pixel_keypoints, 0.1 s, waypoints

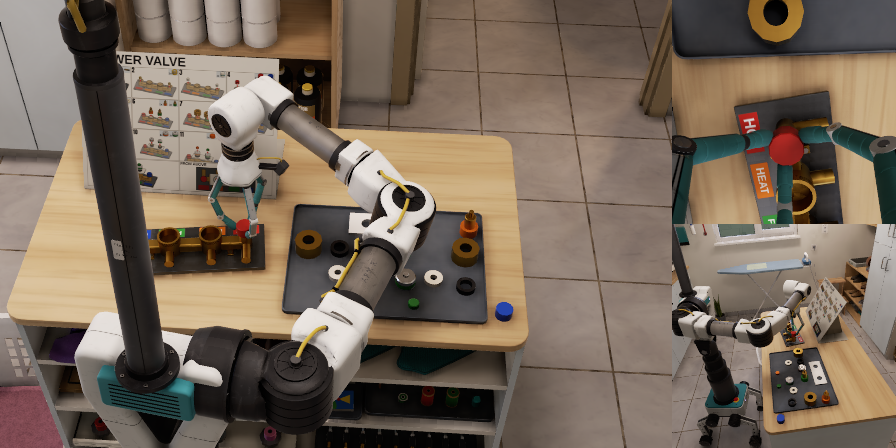R -184 3 1932, -1 68 74, -58 59 -56, 27, tips 0 -18 199, 19 11 199, -17 11 199. Base. Camera 1495, 1 -68 -74

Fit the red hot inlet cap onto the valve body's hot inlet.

R405440500417504492401501508t500513496i481489493m518487493 B500500500
